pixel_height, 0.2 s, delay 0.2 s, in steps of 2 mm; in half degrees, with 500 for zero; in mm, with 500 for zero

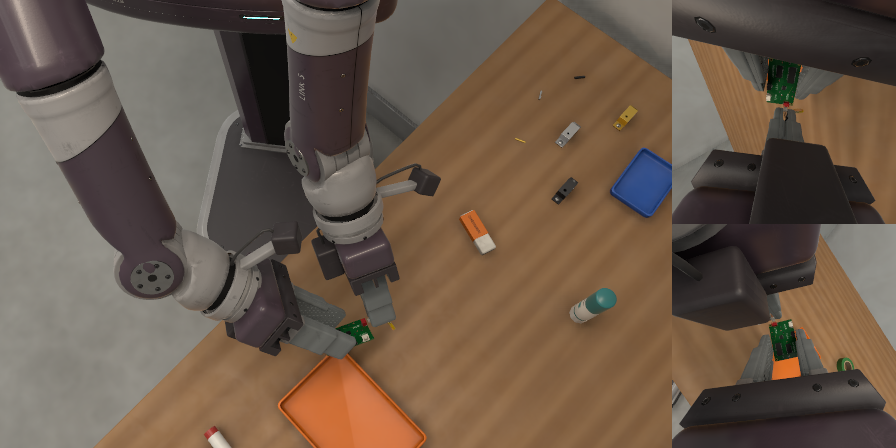R -10 705 127, 75 63 -20, 25 -56 -79, 34. L 40 712 153, 25 81 -54, -25 59 77, 5. Camera 1695, -1 94 34, 100 1 0

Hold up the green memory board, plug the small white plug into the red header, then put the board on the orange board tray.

R334330495500500500490 L378308491500500500495
